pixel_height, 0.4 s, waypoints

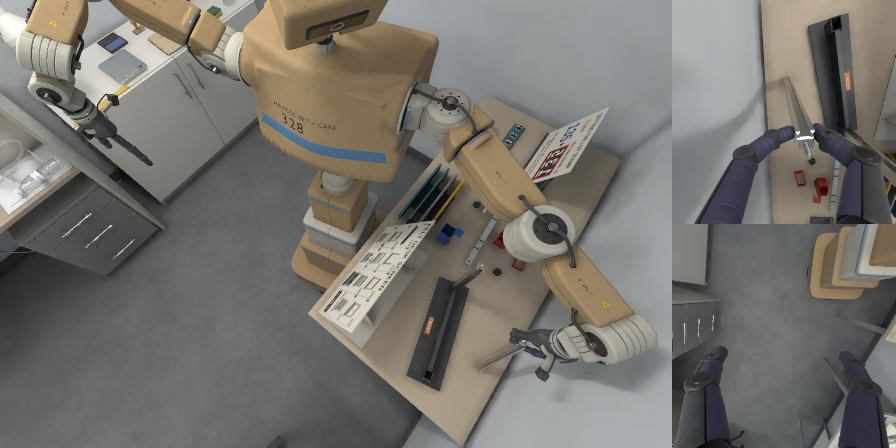R -617 680 539, 0 100 0, 90 0 -43, 126, tips 0 -74 146, 0 74 147. L 442 880 37, -1 100 -4, -80 2 61, 15, tips 0 38 146, 0 6 143. Base. Camera 1149, -5 91 41, 100 5 0

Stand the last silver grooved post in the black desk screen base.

R126152469500500500500 L530352292504499500485t500492499i500510494 B500500500
